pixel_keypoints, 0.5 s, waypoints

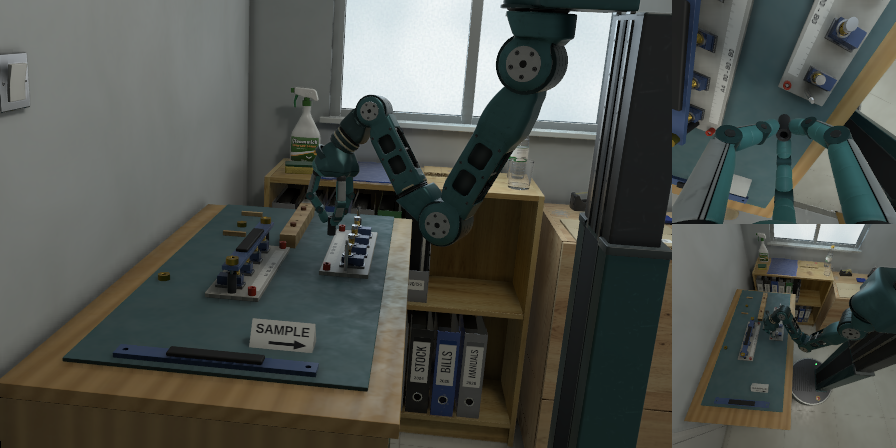R -8 -15 1546, -7 96 27, 97 13 -19, 14, tips 0 -15 152, 13 8 152, -13 8 152. Base. Camera 1409, 5 -96 -27

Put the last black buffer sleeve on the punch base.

R515410522507489523515491523t500503499i497498499m504497498 B500500500
